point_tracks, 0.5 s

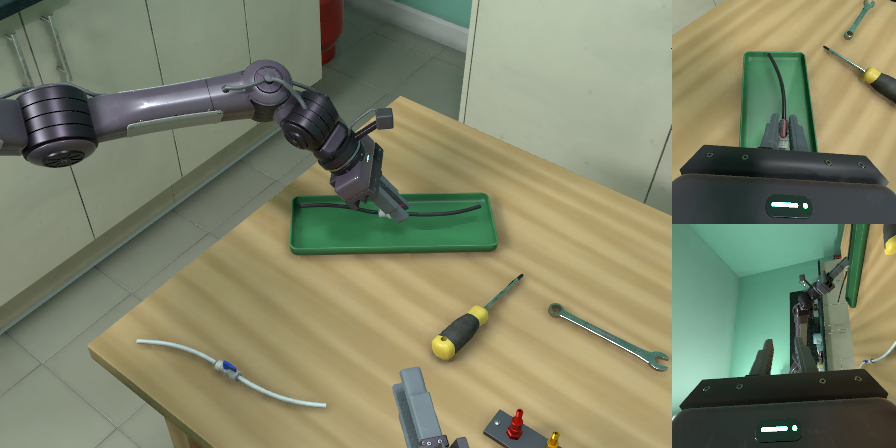R 74 166 795, -23 -83 51, -12 54 83, 30. L 98 -22 1210, 66 60 46, -12 69 -72, 13. Camera 885, -2 -71 -71
0: (442.5, 506.8, 0.735)
1: (412.5, 377.5, 0.774)
2: (402.9, 395.6, 0.816)
10: (348.2, 159.2, 1.155)
11: (397.8, 215.9, 1.198)
12: (399.1, 201.4, 1.222)

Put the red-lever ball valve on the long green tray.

0: (442.5, 506.8, 0.735)
1: (412.5, 377.4, 0.774)
2: (403.0, 395.6, 0.816)
10: (348.2, 170.5, 1.172)
11: (397.5, 223.0, 1.220)
12: (398.2, 214.3, 1.234)
